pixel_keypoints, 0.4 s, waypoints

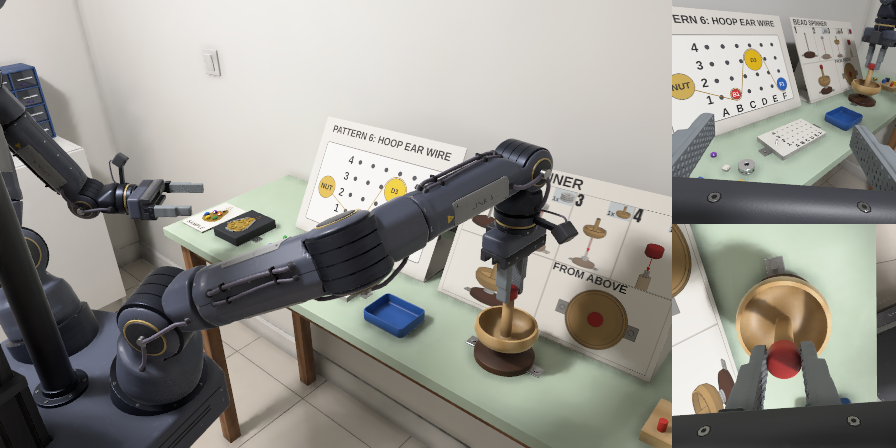R 290 110 943, 7 89 46, -77 34 -55, 26. L -310 -54 1217, 100 0 1, 1 44 -90, 110. Camera 696, -7 -88 -46

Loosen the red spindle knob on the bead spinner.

R677502501670592497672602505 L301461500349480500363444500
